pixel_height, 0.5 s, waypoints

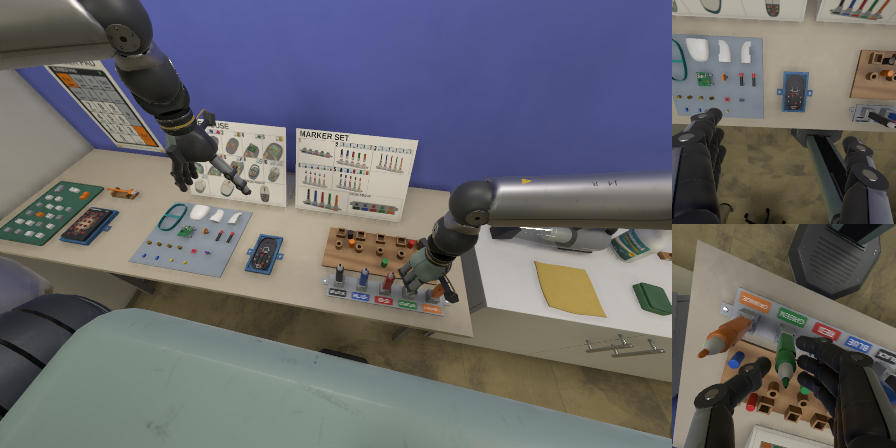R 226 587 232, 1 100 0, -96 1 -29, 28, tips 0 -23 145, 23 22 146, 0 22 146, -23 22 146. L -287 378 389, 0 100 0, 98 0 -21, 126, tips 0 76 145, 23 -74 147, 0 -74 147, -23 -74 147. Base. Camera 707, 0 81 58, 100 0 0

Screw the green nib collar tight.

R417279120499379500499t500500500i500500500m500500500r500499500 L215183329499500500500 B500500500
